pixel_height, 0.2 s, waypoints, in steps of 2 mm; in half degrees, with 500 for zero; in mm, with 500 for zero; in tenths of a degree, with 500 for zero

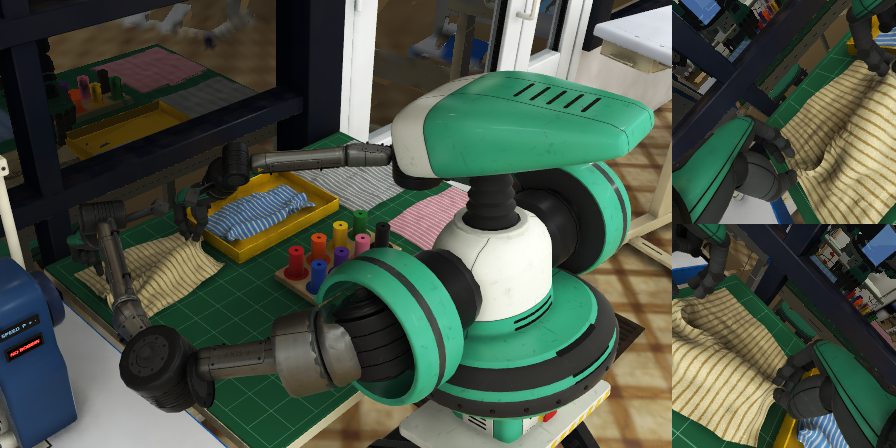R -250 904 1255, 0 100 1, -83 -1 55, 0, tips 15 41 123, 23 54 125, 6 53 124, -10 43 56, -22 42 51. L -391 905 1127, 0 100 1, 52 1 -85, 14, tips 15 -33 124, 25 -62 126, 6 -63 125, -10 -40 62, -21 -39 56. Base. Camera 1764, 2 57 82, 100 -4 0

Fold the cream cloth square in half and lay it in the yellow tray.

R193234430499500499500t502517493i498491497m499492496r499500501l500500500 L107272429500500500528t500515501i500488499m500487500r500500501l500500502 B500500500
